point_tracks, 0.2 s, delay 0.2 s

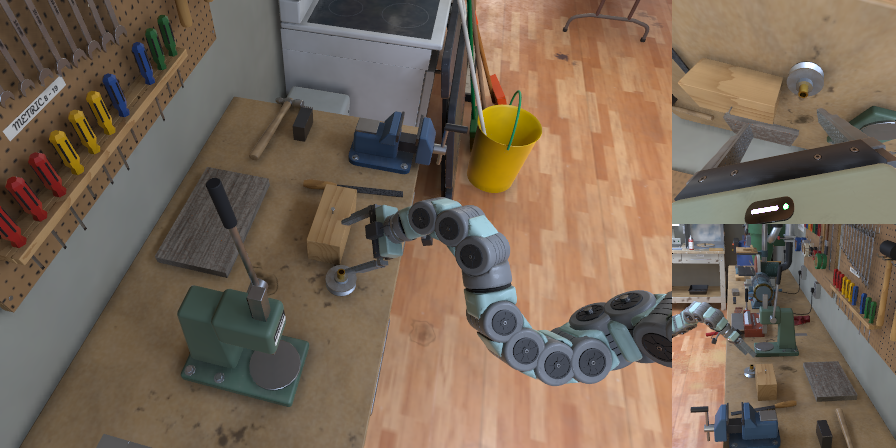R 33 52 1118, -64 28 72, 7 95 -30, 110. Base. Camera 1057, 1 -61 -79
0: (384.9, 231.7, 1.032)
1: (346.8, 219.1, 1.138)
2: (351.1, 271.4, 1.098)
base: (0.000, 0.000, 0.000)

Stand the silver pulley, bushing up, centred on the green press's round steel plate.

0: (386.7, 261.5, 1.020)
1: (365.0, 244.6, 1.147)
2: (341.2, 288.1, 1.086)
